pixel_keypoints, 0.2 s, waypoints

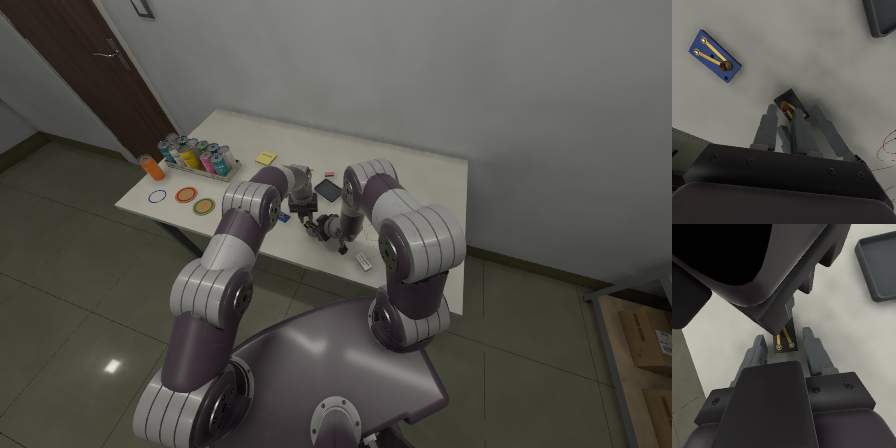R -78 11 896, -53 -1 85, 67 -61 41, 52. L -110 -20 882, 0 54 84, 100 -4 2, 22. Camera 1582, 0 -55 -84

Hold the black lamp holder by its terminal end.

R495505505473512508484496502 L466462507475492506464493506
